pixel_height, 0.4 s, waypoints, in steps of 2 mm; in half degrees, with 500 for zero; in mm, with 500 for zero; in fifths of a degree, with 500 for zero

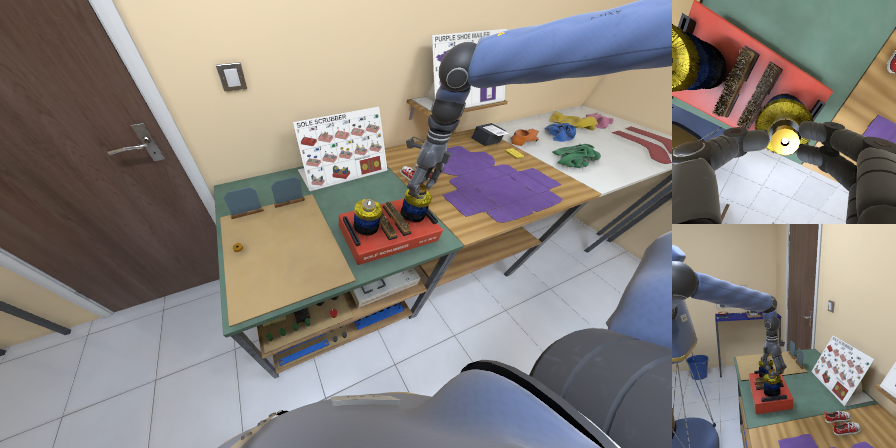R 282 496 619, 0 100 0, 68 0 73, 32, tips 0 -28 158, 15 26 160, -15 26 160. Head -12 47. Camera 1453, 0 73 68, 100 0 0

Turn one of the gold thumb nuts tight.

R419188478500506500490t500501500i500492500m500492500
